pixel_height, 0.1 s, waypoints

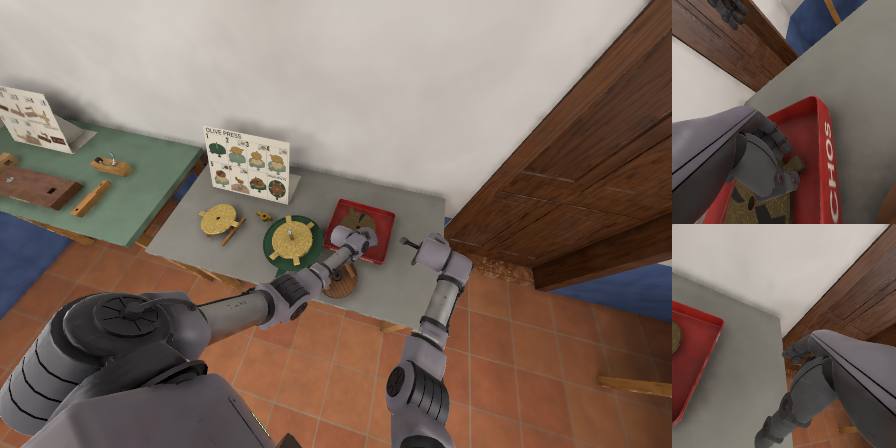R 314 763 306, 0 100 0, 66 0 75, 96, tips 15 -12 123, 26 105 124, 5 106 125, -16 106 122, -40 102 103. L 132 917 392, 0 98 20, -97 5 -24, 26, tips 16 -25 124, 22 -66 125, 5 -66 125, -12 -43 56, -28 -40 51. Base. Camera 948, 0 88 48, 100 0 0

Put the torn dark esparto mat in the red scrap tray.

R422250186 L363239060501500501518t500509500i501490500m500489500r500501506l500501504 B500500500
